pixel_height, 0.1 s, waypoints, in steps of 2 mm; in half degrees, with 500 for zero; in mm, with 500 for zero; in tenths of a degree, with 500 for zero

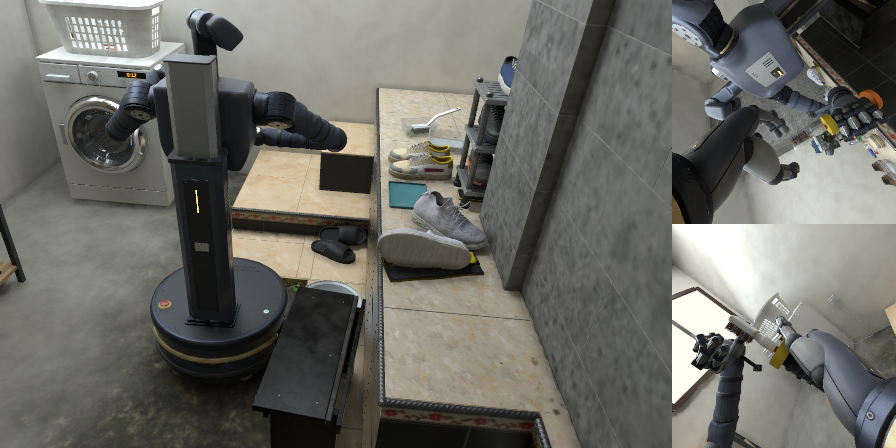R -450 710 1962, -99 -12 5, 7 -12 99, 0, tips 66 96 78, 21 47 90, 5 41 84, -11 40 80, -29 45 72. L -472 608 1976, 99 2 12, -12 3 99, 50, tips 15 -14 124, 23 -79 125, 6 -79 125, -10 -40 66, -22 -39 60. Base. Camera 1564, 3 53 85, 100 -6 0

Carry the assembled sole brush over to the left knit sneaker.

R214111427501500500500t498499503i500498496m500499493r500500495l500501499 L208085478500500501499t500499500i500500500m500500500r500500500l500500500 B518500520
